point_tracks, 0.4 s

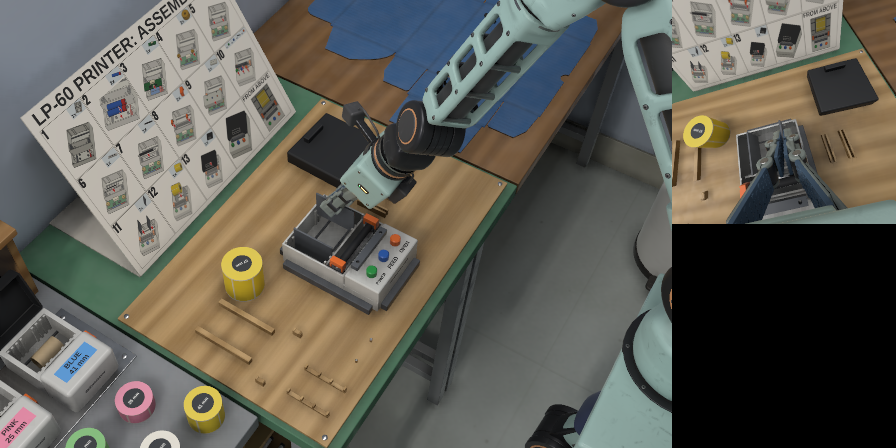R -3 -32 1307, -43 31 85, 54 -66 51, 2. Base. Camera 1093, 0 -61 -79
0: (369.8, 173.8, 1.205)
1: (329.4, 206.6, 1.301)
2: (337.2, 197.3, 1.312)
base: (0.000, 0.000, 0.000)

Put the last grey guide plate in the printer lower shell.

0: (369.7, 178.6, 1.213)
1: (329.6, 210.3, 1.310)
2: (336.8, 201.7, 1.320)
